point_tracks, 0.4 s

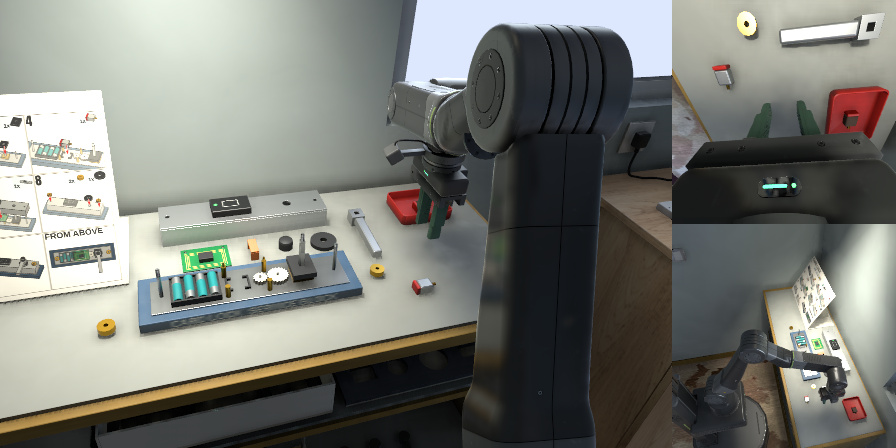R 162 1 915, -7 81 58, -31 -57 76, 36. Base. Camera 587, 7 -81 -58
0: (440.1, 163.6, 0.846)
1: (434.4, 232.7, 0.894)
2: (420.3, 214.6, 0.937)
base: (0.000, 0.000, 0.000)

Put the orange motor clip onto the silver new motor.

0: (443.6, 194.9, 0.773)
1: (437.4, 268.5, 0.821)
2: (421.9, 247.2, 0.864)
